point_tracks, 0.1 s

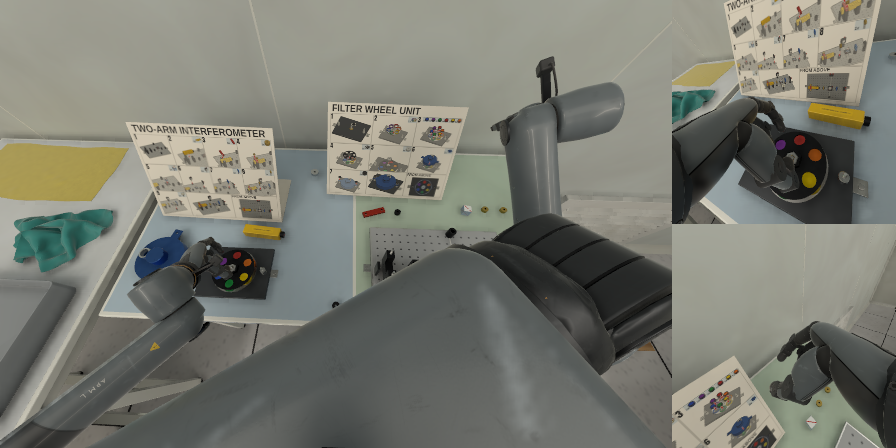R 414 -243 545, -26 -13 96, 92 -34 20, 19, tips 17 22 123, 26 71 125, 6 44 75, -13 40 66. L -303 102 607, 27 33 90, 63 65 -42, 25, tips 17 -18 108, 27 -75 109, 6 -44 75, -13 -40 67. Base. Head -28 60. Camera 672, 0 -49 -87
0: (566.8, 104.4, 0.430)
1: (499.0, 125.0, 0.541)
2: (511.3, 121.0, 0.549)
3: (0.017, 0.022, 0.123)
4: (0.026, 0.071, 0.125)
5: (0.006, 0.044, 0.075)
6: (-0.013, 0.040, 0.066)
10: (184.5, 250.8, 0.498)
11: (226.8, 266.6, 0.597)
12: (219.9, 254.5, 0.616)
13: (0.017, -0.018, 0.108)
14: (0.027, -0.075, 0.109)
15: (0.006, -0.044, 0.075)
16: (-0.013, -0.040, 0.067)
base: (0.000, 0.000, 0.000)
head: (-0.493, 1.053)

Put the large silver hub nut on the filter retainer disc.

4: (0.025, 0.071, 0.125)
10: (184.6, 250.7, 0.498)
11: (226.8, 266.5, 0.598)
12: (220.0, 254.6, 0.616)
15: (0.006, -0.044, 0.074)
base: (0.000, 0.000, -0.013)
